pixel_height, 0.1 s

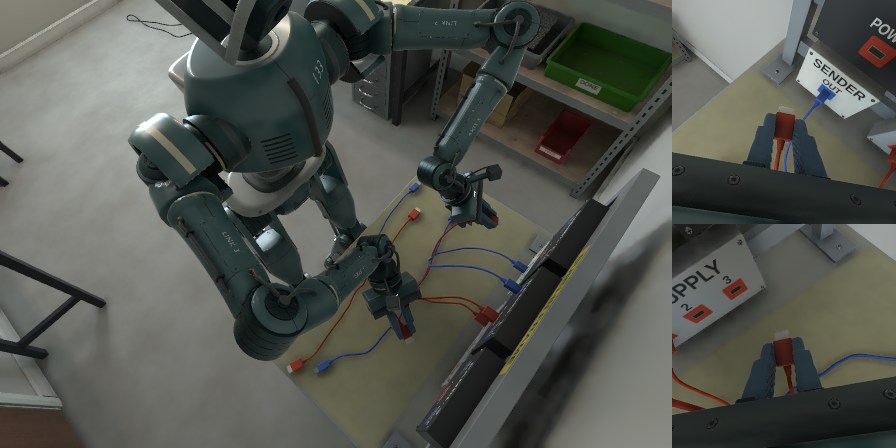R 79 859 189, 30 74 -60, -91 2 -42, 20. L 290 800 425, 68 72 -14, -21 1 -98, 20. Base. Camera 945, -7 88 47, 100 8 0

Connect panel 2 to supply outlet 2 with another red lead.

R419330082500486500490 L499224157500518500490 B500500500
